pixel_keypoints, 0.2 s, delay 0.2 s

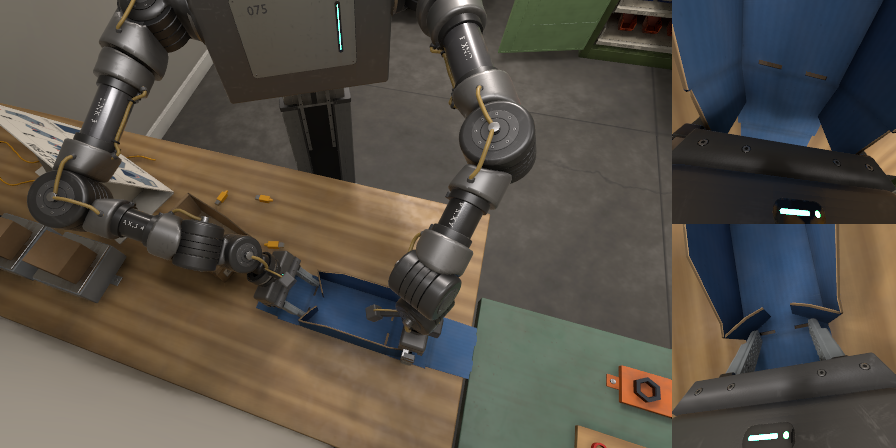R -65 166 849, 60 53 60, -32 85 -43, 66. L 164 232 804, 8 48 88, 32 -85 43, 110. Base. Camera 843, -8 -47 -88

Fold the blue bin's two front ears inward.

R443578494488583497473645490 L581641510582619508568707509 B500500500
